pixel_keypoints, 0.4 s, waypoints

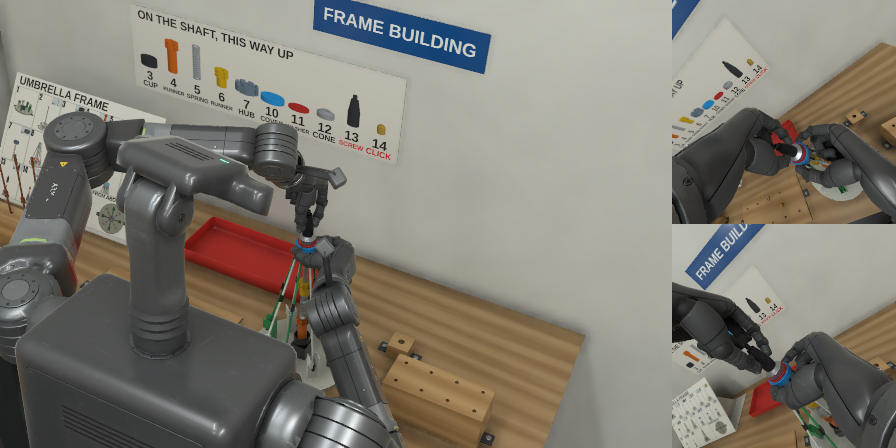R -48 40 1570, -63 -27 73, 77 -34 54, 22, tips 16 22 124, 15 72 126, 6 45 62, -11 43 56, -22 42 51. L -49 -2 1543, -7 81 58, -44 49 -75, 2, tips 8 -36 124, 22 -61 126, 7 -45 69, -10 -41 61, -21 -40 56. Base. Camera 1247, 6 -80 -59

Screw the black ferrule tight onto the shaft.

R515561500466536503479527498t501513497i501487498m500500500r500500500l501499501 L475411500469501502473494499t493499499i507502499m500500499r500500499l500500499 B500500500
